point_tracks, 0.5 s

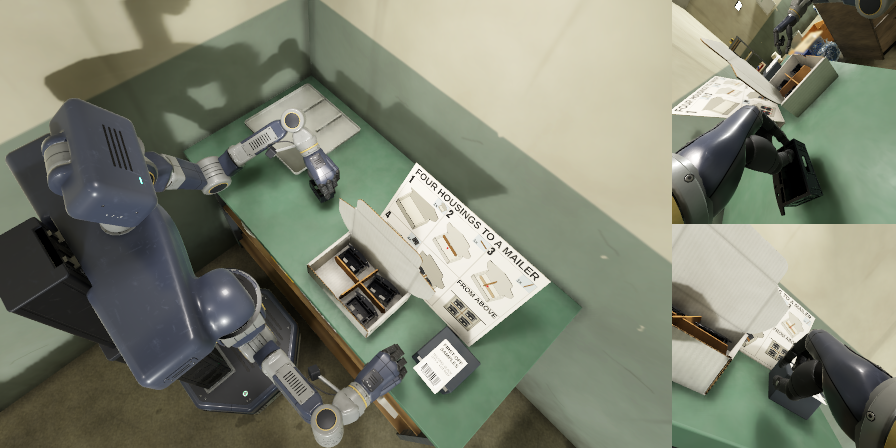R 139 318 958, 50 -6 87, 56 -74 -37, 5, tips 15 32 124, 16 62 126, 7 43 74, -10 40 66, -22 39 59. L -31 -91 1176, 21 58 79, -50 -63 59, 0, tips 15 -36 124, 16 -56 125, 7 -44 64, -10 -41 57, -22 -41 52. Base. Camera 1906, 2 -46 -89
0: (371.2, 370.9, 0.855)
1: (388.3, 355.2, 0.963)
2: (394.7, 348.9, 0.954)
3: (0.015, 0.032, 0.124)
4: (0.016, 0.062, 0.126)
5: (0.007, 0.043, 0.074)
6: (-0.010, 0.040, 0.066)
7: (-0.022, 0.039, 0.059)
10: (315.0, 165.2, 1.082)
11: (323.1, 190.9, 1.182)
12: (326.3, 194.8, 1.171)
13: (0.015, -0.036, 0.124)
14: (0.016, -0.056, 0.125)
15: (0.007, -0.044, 0.064)
16: (-0.010, -0.041, 0.057)
17: (-0.022, -0.041, 0.052)
base: (0.000, 0.000, 0.000)

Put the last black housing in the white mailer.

0: (371.2, 371.1, 0.854)
1: (388.3, 355.3, 0.963)
2: (394.6, 349.1, 0.954)
4: (0.015, 0.063, 0.126)
5: (0.007, 0.043, 0.073)
7: (-0.021, 0.039, 0.058)
10: (296.1, 176.6, 0.975)
11: (312.2, 204.5, 1.070)
12: (315.9, 208.1, 1.057)
13: (0.017, -0.052, 0.118)
14: (0.019, -0.041, 0.119)
15: (0.007, -0.045, 0.062)
16: (-0.011, -0.043, 0.055)
17: (-0.021, -0.041, 0.051)
